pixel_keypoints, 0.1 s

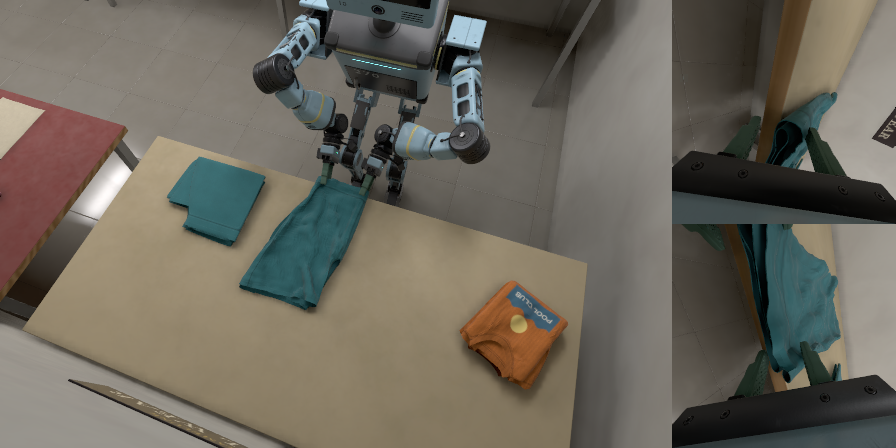R -37 -152 1454, -17 98 6, -20 2 -98, 44. L 98 -110 1429, -39 92 10, -19 3 -98, 63. Base. Camera 1239, -3 -45 -89

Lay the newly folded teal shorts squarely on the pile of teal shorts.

R494386499491436496487434503 L540404500525451500528453500 B500500500
